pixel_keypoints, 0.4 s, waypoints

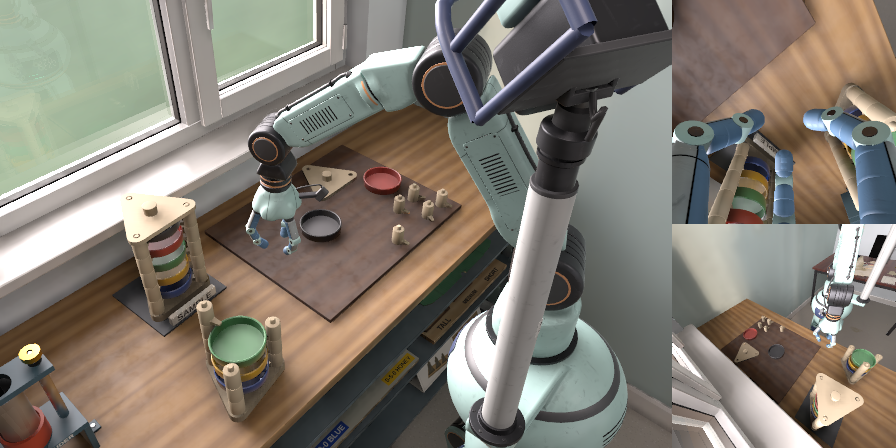R -119 35 1195, -3 75 66, -34 62 -71, 42, tips 0 -29 147, 25 14 146, -25 15 146. Base. Camera 1041, 2 -75 -66

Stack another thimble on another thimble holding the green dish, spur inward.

R488427590492479582483502588t500500500i500500500m500500500 B500500500
